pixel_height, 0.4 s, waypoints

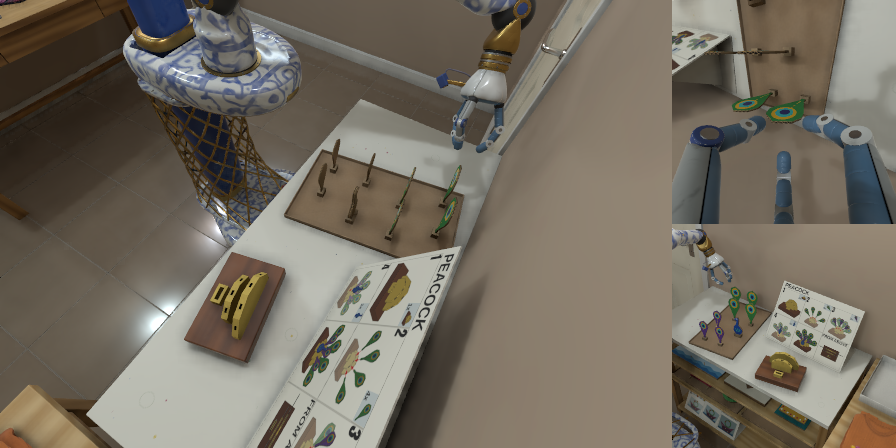R 316 488 522, -14 84 -52, 74 44 51, 49, tips 0 -32 146, 28 16 147, -28 16 146. Base. Camera 669, 4 85 52, 100 -4 0

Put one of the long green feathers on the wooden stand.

R463149169500500500492t500505500i496498500m504498500 B500500500
